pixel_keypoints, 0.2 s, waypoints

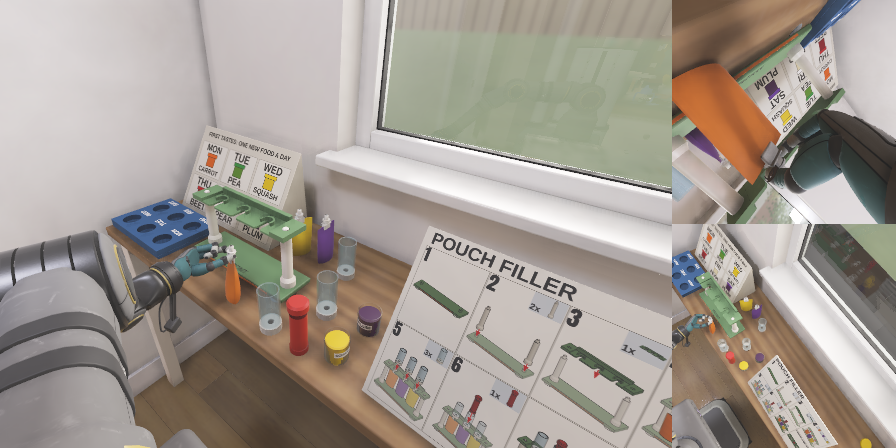R -224 61 698, 92 -20 33, -39 -48 79, 7, tips 12 25 104, 13 52 105, 6 37 56. Base. Camera 532, 4 -86 -51

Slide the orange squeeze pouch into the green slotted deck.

R327566497390548500389540492t500504499i500497499m500500500 B500500500
